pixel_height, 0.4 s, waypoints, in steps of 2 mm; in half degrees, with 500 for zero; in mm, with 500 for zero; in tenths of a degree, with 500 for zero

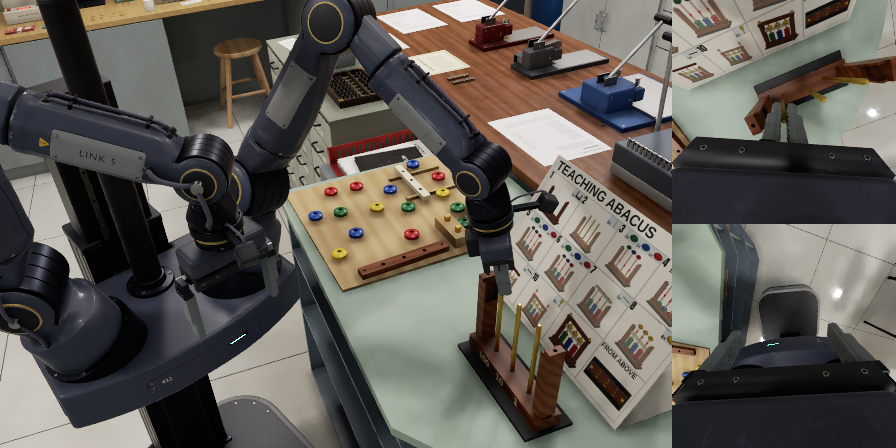R -191 573 643, 0 100 0, -77 0 -63, 110. L 222 685 781, 21 98 -4, -15 -1 -99, 7. Base. Camera 1613, -5 57 82, 100 9 0

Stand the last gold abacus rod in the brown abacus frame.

R235306520500500500500 L503292455500500500493 B500500500
